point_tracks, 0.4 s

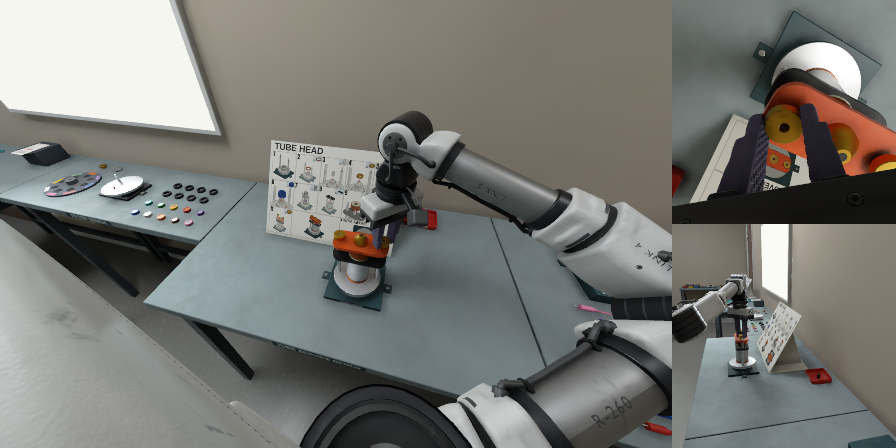R 105 35 491, 0 74 68, -89 31 -34, 26. Base. Camera 545, 0 -74 -68
0: (392.4, 193.6, 0.410)
1: (391.5, 235.4, 0.498)
2: (374.4, 242.3, 0.483)
base: (0.000, 0.000, 0.000)

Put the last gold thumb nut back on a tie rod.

0: (392.1, 194.8, 0.411)
1: (386.6, 238.3, 0.495)
2: (379.1, 241.2, 0.489)
